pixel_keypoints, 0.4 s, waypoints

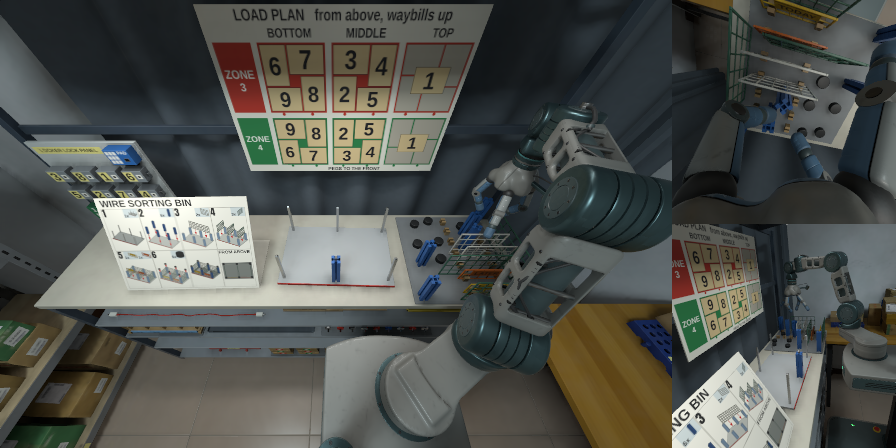R 464 -44 671, 0 65 76, -86 -39 33, 34, tips 0 -27 158, 124 0 138, 0 27 157, -124 0 138. Base. Camera 1550, 0 -65 -76

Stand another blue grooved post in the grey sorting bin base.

R660459596651506582630495585t500500500i500500500m500500501r500500500
